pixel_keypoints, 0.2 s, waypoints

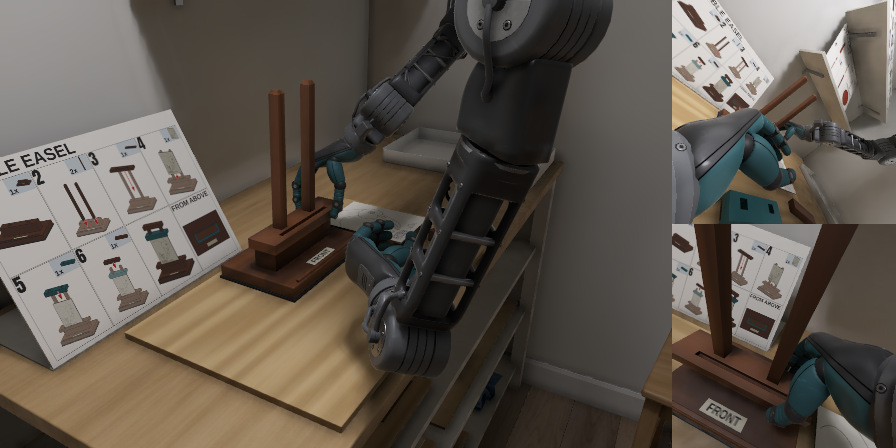R -37 -32 1099, -14 97 19, -88 -21 42, 55, tips 15 9 125, 20 80 126, 3 80 125, -13 79 121. L 88 14 829, 50 -36 79, 86 29 -41, 20, tips 15 -29 124, 21 -64 125, 4 -65 126, -12 -64 122. Base. Camera 531, 1 -91 -42

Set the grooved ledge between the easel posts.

R488379500501481497459467503t500493499i500510500m500511500r500510500 L520567501572519501549507499t500500500i500501501m500501500r500500500 B500500500
